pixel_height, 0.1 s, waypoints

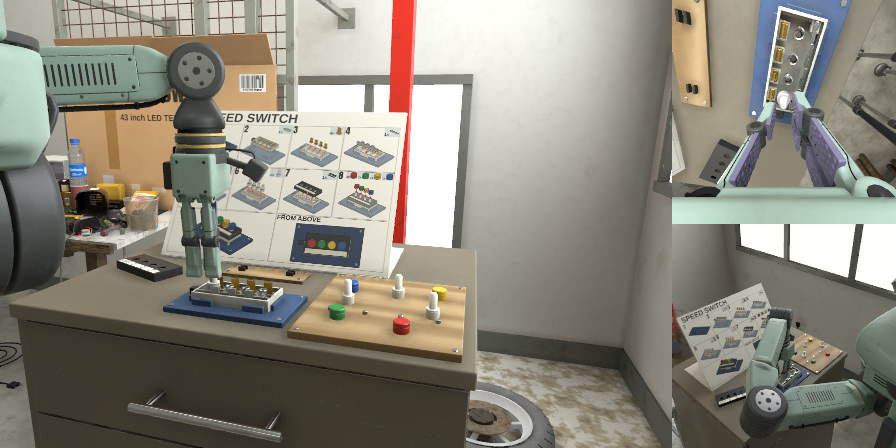R -173 194 626, 1 100 0, -6 1 -100, 19. Base. Camera 246, 0 22 98, 100 -1 0

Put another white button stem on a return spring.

R206255058500501501500 B501500500
